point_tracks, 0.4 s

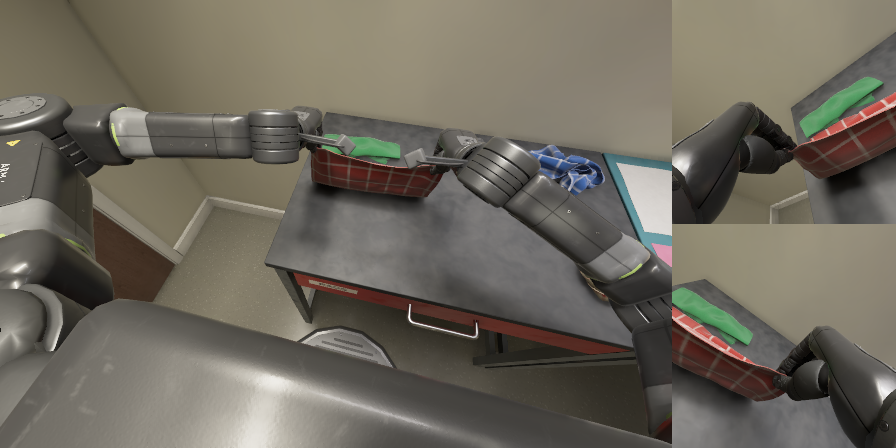R 214 -125 547, 1 23 97, 16 -96 23, 0, tips 15 39 125, 17 50 125, 4 49 127, -13 47 122, -28 49 109. L -50 -178 580, 3 24 97, -18 96 -23, 0, tips 13 -43 124, 23 -49 125, 4 -50 126, -13 -47 122, -28 -49 109. Base. Head 14 58. Camera 1409, 0 -52 -86
0: (460.2, 133.4, 0.430)
1: (433.5, 169.6, 0.545)
2: (434.1, 161.3, 0.549)
3: (0.015, 0.039, 0.125)
4: (0.017, 0.050, 0.125)
5: (0.004, 0.049, 0.127)
6: (-0.013, 0.047, 0.122)
7: (-0.028, 0.049, 0.109)
10: (306.0, 110.2, 0.463)
11: (312.5, 149.1, 0.577)
12: (314.2, 141.4, 0.582)
13: (0.013, -0.043, 0.124)
14: (0.023, -0.049, 0.125)
15: (0.004, -0.050, 0.126)
16: (-0.013, -0.047, 0.122)
17: (-0.028, -0.049, 0.109)
base: (0.000, 0.000, 0.000)
head: (0.238, 1.009)

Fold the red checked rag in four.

0: (453.1, 160.6, 0.439)
1: (428.3, 192.0, 0.552)
2: (428.9, 183.6, 0.557)
3: (0.018, 0.061, 0.116)
4: (0.019, 0.037, 0.120)
5: (0.005, 0.041, 0.122)
6: (-0.013, 0.048, 0.122)
7: (-0.028, 0.050, 0.109)
10: (302.1, 135.9, 0.472)
11: (308.8, 170.4, 0.585)
12: (310.7, 162.7, 0.590)
13: (0.017, -0.063, 0.116)
14: (0.020, -0.037, 0.120)
15: (0.005, -0.043, 0.122)
17: (-0.028, -0.050, 0.109)
